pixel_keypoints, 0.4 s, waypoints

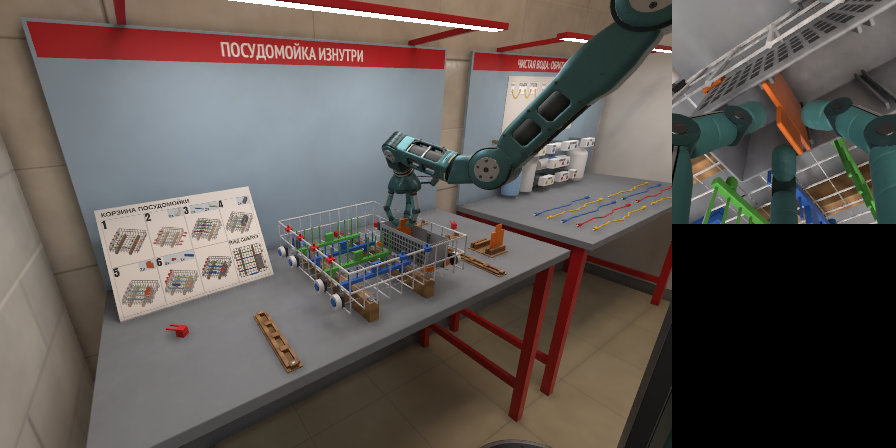R 211 -11 1015, 4 95 31, -50 29 -82, 29, tips 0 -23 153, 20 11 153, -20 12 152. Base. Camera 505, -4 -94 -34

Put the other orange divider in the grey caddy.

R572418491571474486566478498t500504499i496498499m504498499 B500500500
